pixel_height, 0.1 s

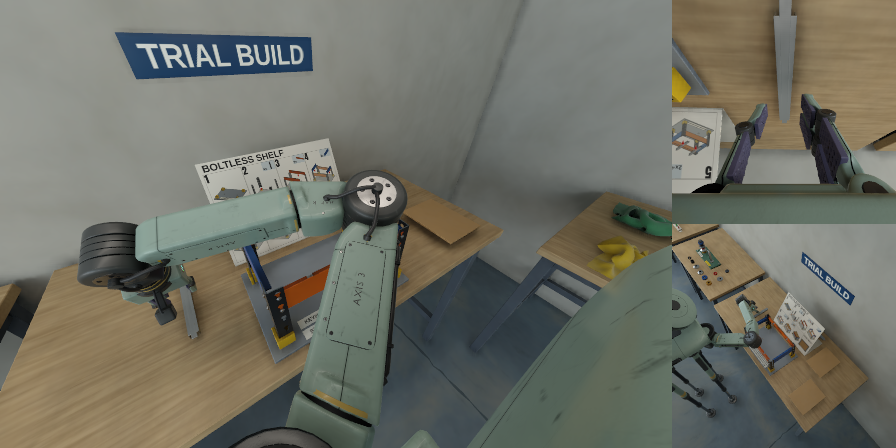R -359 436 306, -26 89 38, -82 0 -57, 42. Base. Head -33 38. Camera 510, 0 62 79, 100 0 0

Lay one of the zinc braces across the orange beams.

R178292072500500500500 B500500500
